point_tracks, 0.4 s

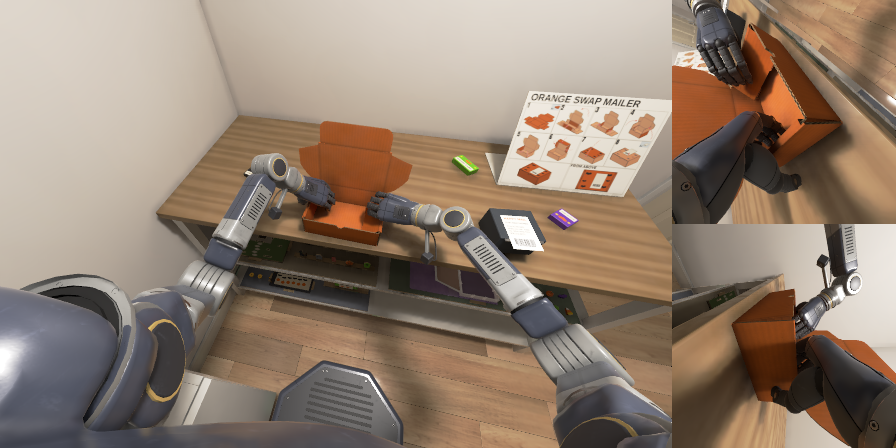R 138 -42 742, -15 -19 97, -97 -15 -18, 31, tips 16 26 124, 21 76 125, 4 67 125, -12 67 122, -27 70 109. L -70 -63 786, -9 18 98, -98 -18 -6, 62, tips 14 -9 125, 21 -89 126, 4 -84 125, -12 -85 122, -28 -87 109. Base. Head 12 53. Camera 615, 0 -60 -80
0: (394.7, 215.8, 0.626)
1: (387.1, 210.8, 0.747)
2: (371.8, 208.1, 0.737)
3: (0.016, 0.026, 0.124)
4: (0.021, 0.076, 0.125)
5: (0.004, 0.067, 0.125)
6: (-0.012, 0.067, 0.122)
7: (-0.027, 0.070, 0.109)
10: (314.0, 192.6, 0.668)
11: (301.3, 201.3, 0.783)
12: (326.1, 206.0, 0.788)
13: (0.014, -0.009, 0.125)
14: (0.021, -0.089, 0.126)
15: (0.004, -0.084, 0.125)
16: (-0.012, -0.085, 0.122)
17: (-0.028, -0.087, 0.109)
base: (0.000, 0.000, 0.000)
head: (0.202, 0.921)

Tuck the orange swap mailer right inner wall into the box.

0: (397.9, 215.9, 0.625)
1: (384.5, 209.6, 0.744)
2: (375.5, 208.1, 0.736)
3: (0.016, 0.036, 0.121)
4: (0.021, 0.065, 0.124)
5: (0.004, 0.062, 0.124)
6: (-0.012, 0.063, 0.122)
7: (-0.027, 0.065, 0.109)
10: (314.5, 194.4, 0.674)
11: (301.3, 202.7, 0.788)
12: (326.0, 207.6, 0.794)
13: (0.015, -0.009, 0.125)
14: (0.023, -0.089, 0.125)
15: (0.004, -0.084, 0.126)
